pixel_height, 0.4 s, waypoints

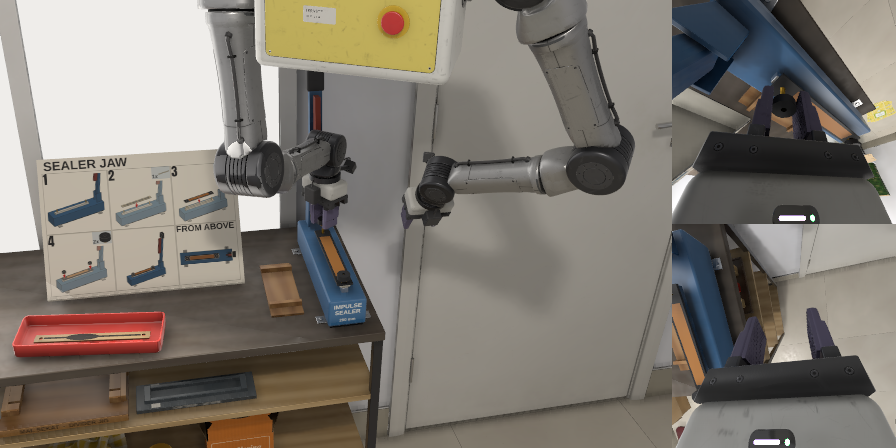R 206 825 1508, -13 82 56, 98 0 22, 52. L -3 854 1547, 0 100 0, 70 0 -71, 27. Base. Camera 979, 1 49 87, 100 -3 0

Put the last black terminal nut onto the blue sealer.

R418217154 L323219120500500500489 B500500500
